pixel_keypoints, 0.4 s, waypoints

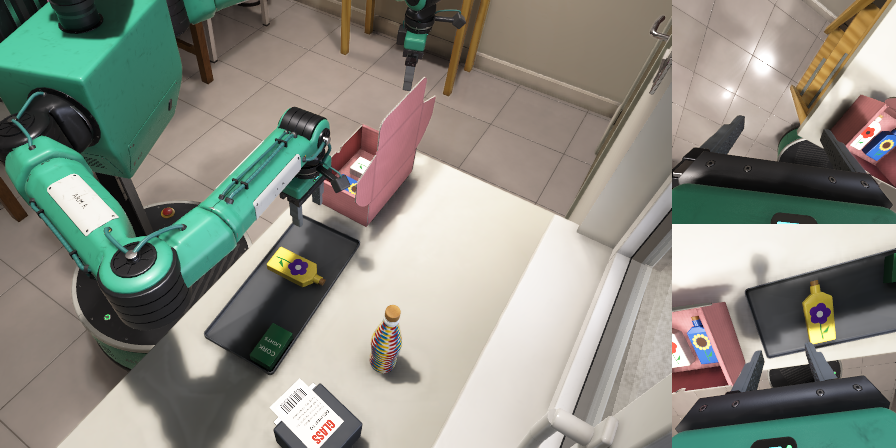R -58 -30 1047, -1 62 78, -55 65 -53, 60. L 189 -384 1285, -3 62 78, -23 76 -61, 110. Base. Camera 1651, 2 -62 -78

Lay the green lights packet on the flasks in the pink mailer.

R446513414462548424438592420 L581206500570295500577250500 B500500500
